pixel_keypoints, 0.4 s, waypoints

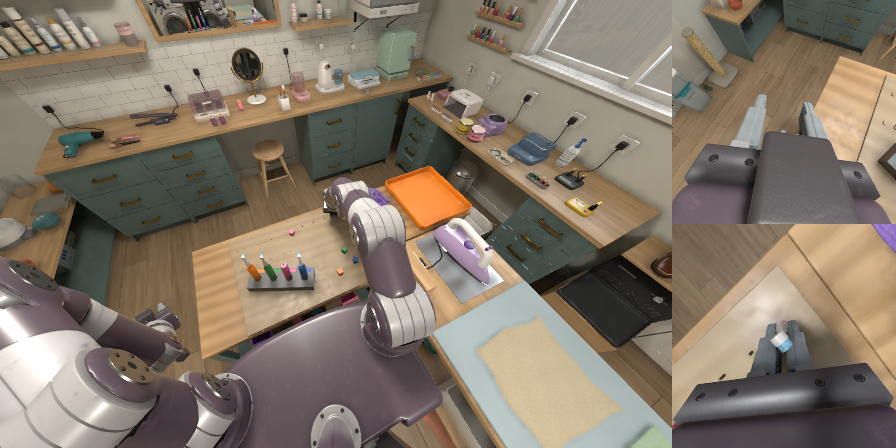R -4 -47 1066, 3 29 96, 100 8 -6, 13. L -509 252 617, -68 -5 73, 67 -45 59, 44. Base. Camera 865, 0 -58 -81

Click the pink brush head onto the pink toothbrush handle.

R497468491497481492501482493 L319660500329623500302647500 B500500500
